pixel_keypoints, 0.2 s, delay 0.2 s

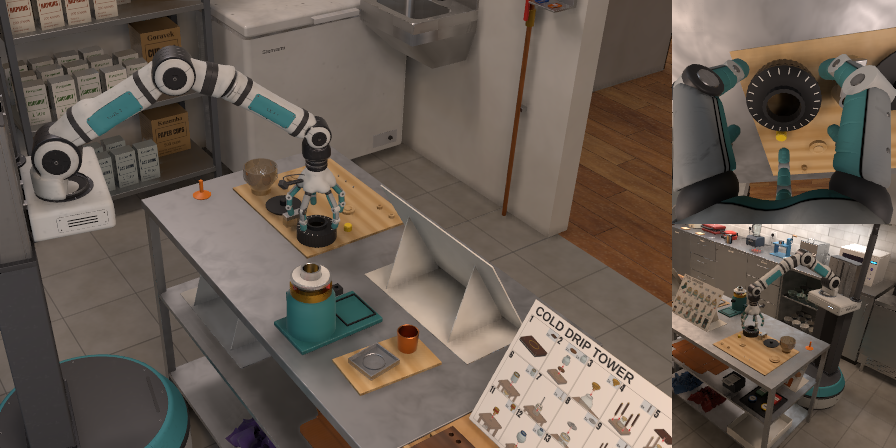R -54 -28 2411, -1 84 54, 47 -47 75, 126, tips 0 -71 147, 67 -22 146, 42 58 147, -42 57 147, -68 -22 147. Base. Camera 2146, 1 -84 -54

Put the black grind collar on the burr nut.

R480444508468517509491483506t500502500i498500500m500499500r501499500l502500500 B500500500
